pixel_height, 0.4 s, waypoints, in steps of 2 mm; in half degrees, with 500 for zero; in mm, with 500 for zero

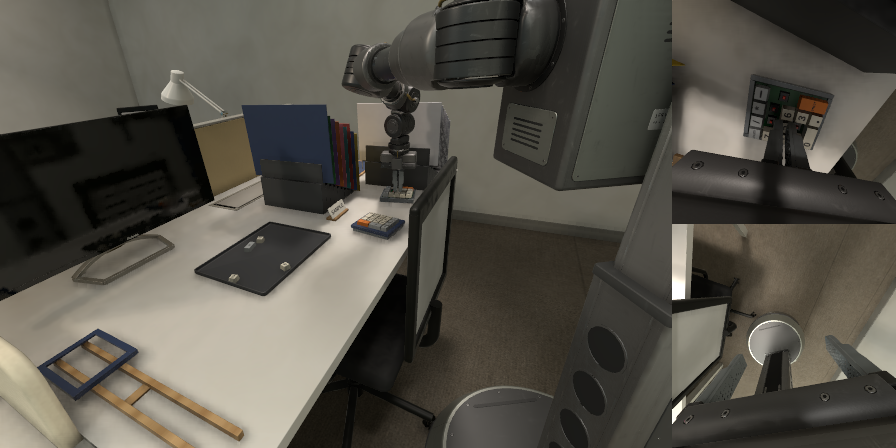R 590 150 830, 0 100 0, 100 0 7, 110. L 185 393 1067, 0 100 1, 96 1 -29, 5. Camera 1184, -3 43 90, 100 6 0

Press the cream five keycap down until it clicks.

R584114517500500500500 L396185401499500500502
